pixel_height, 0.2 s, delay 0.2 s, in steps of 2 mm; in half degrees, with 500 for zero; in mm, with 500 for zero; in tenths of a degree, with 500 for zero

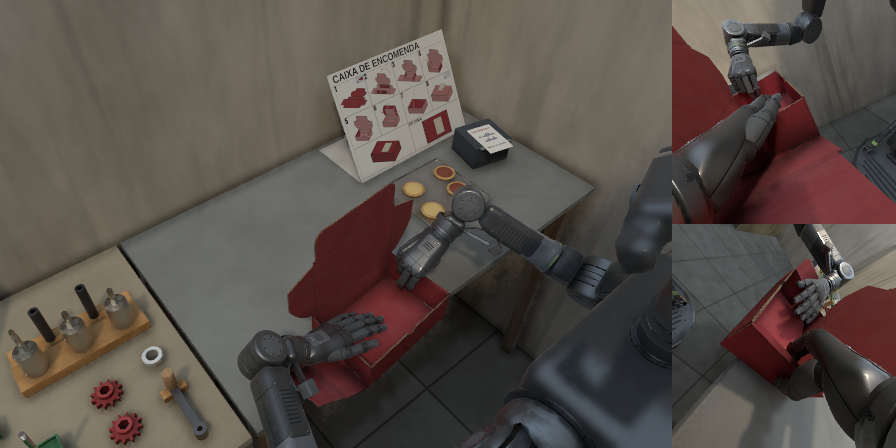R 164 958 771, -24 96 13, -68 -7 -73, 5, tips 11 31 124, 22 51 122, 6 51 120, -10 44 55, -22 42 51. L 29 990 586, 40 92 7, -70 35 -62, 28, tips 50 -105 75, 27 -143 96, 4 -153 102, -17 -145 97, -40 -123 85. Base. Camera 1838, 0 71 71, 100 0 0

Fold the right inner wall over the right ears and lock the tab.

R410287429494501498495t505516496i501505501m500505502r500499500l500500500 L350365421498500499501t501501501i500500500m500500500r500500500l500500500 B500500500
